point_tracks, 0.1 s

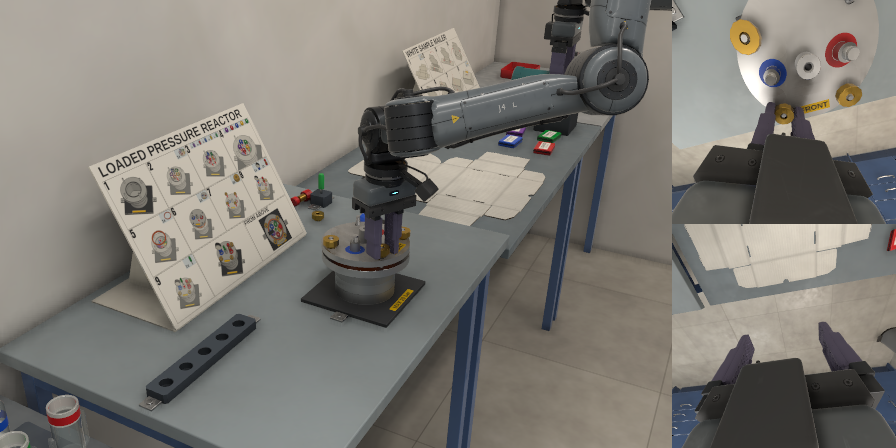R 516 -343 1688, -1 90 43, 46 -38 80, 94. L 78 39 1229, -1 90 43, 84 -23 49, 26. Base. Camera 1510, 1 -90 -43
0: (567.2, 20.3, 1.637)
1: (554.1, 79.1, 1.642)
2: (564.9, 68.5, 1.734)
10: (384.1, 179.6, 1.177)
11: (392.7, 242.9, 1.240)
12: (370.1, 249.6, 1.217)
base: (0.000, 0.000, 0.000)

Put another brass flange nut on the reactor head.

0: (566.8, 20.0, 1.637)
1: (553.6, 78.7, 1.643)
2: (564.5, 68.2, 1.734)
10: (383.1, 180.3, 1.180)
11: (386.2, 246.6, 1.232)
12: (374.3, 246.8, 1.231)
